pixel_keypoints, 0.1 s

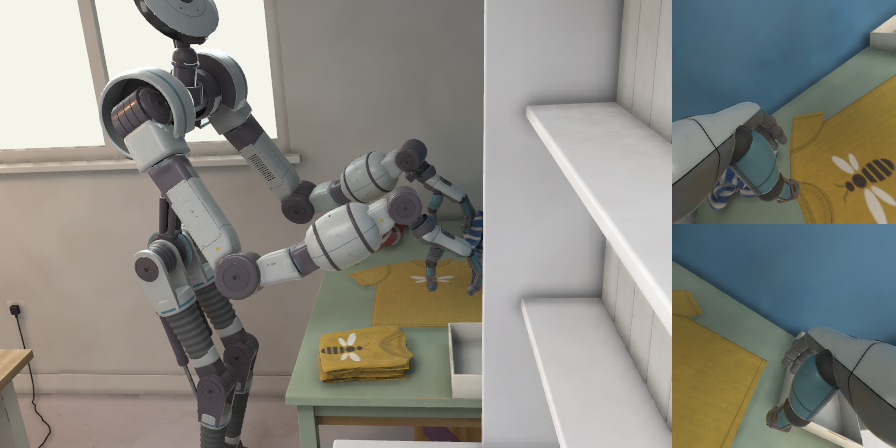R 296 154 1728, 6 94 35, 98 0 -18, 76, tips 22 7 153, 30 106 155, 6 101 155. L 350 10 2106, 5 93 35, -98 -1 18, 66, tips 22 -15 153, 30 -101 155, 6 -101 154. Base. Camera 1685, -7 -93 -35

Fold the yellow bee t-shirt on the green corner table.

R624538518609602516640602519t500511500i500489500m500495500 L619463509607518507631518509t500491500i500505500m500505500 B500500500
